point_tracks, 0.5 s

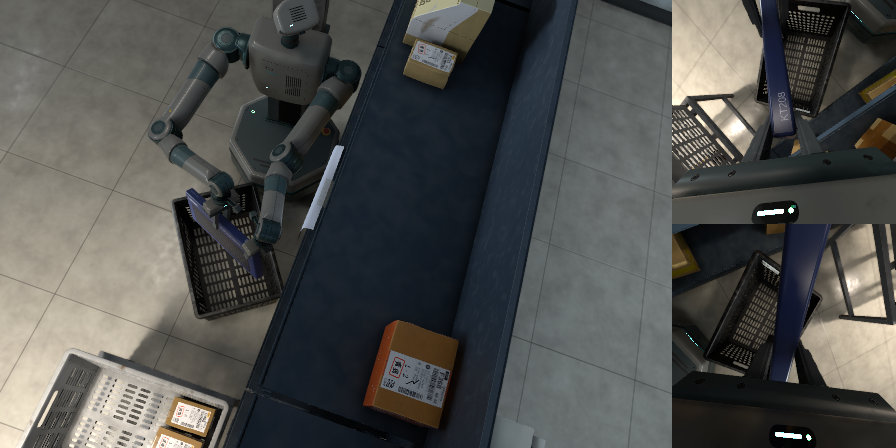R -451 -5 1972, -20 52 83, -74 48 -47, 37. L -311 106 1867, -36 32 88, 74 -48 47, 37. Camera 2612, 13 -34 -93
0: (220.2, 204.8, 1.872)
1: (226.0, 218.2, 1.985)
2: (213.8, 225.1, 1.958)
10: (258.4, 242.5, 1.761)
11: (257.4, 247.7, 1.880)
12: (244.9, 255.4, 1.853)

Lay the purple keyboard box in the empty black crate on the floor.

0: (221.1, 209.7, 1.919)
1: (226.7, 223.0, 2.031)
2: (215.5, 229.3, 2.006)
10: (258.6, 247.2, 1.810)
11: (257.2, 251.7, 1.928)
12: (245.7, 258.7, 1.904)
